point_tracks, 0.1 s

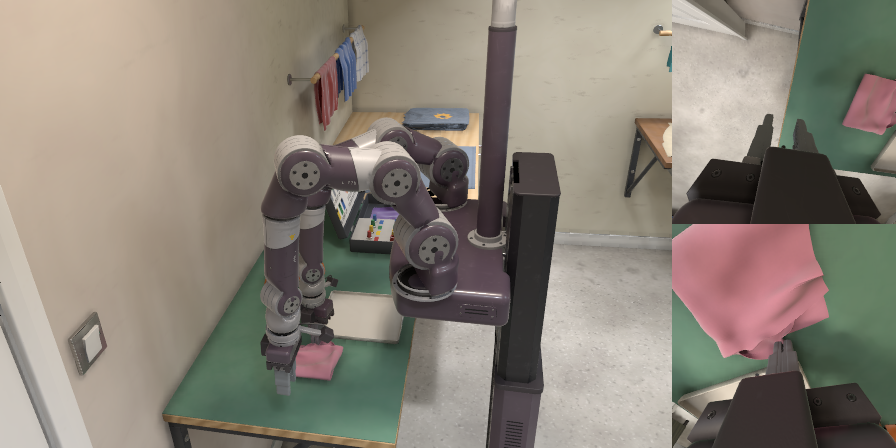R -52 308 1612, 7 88 47, -91 -14 40, 1. L -105 336 1265, 0 87 49, 21 -47 85, 31. Base. Camera 1040, -6 -88 -47
0: (312.0, 300.6, 1.555)
1: (319.4, 337.6, 1.607)
2: (312.4, 335.9, 1.616)
10: (282.8, 337.1, 1.207)
11: (288.6, 373.0, 1.287)
12: (281.9, 389.8, 1.243)
base: (0.000, 0.000, 0.000)

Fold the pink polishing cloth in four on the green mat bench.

0: (307.6, 297.6, 1.547)
1: (315.0, 334.7, 1.601)
2: (308.3, 333.3, 1.608)
10: (282.9, 337.1, 1.207)
11: (288.7, 372.9, 1.287)
12: (282.0, 389.8, 1.243)
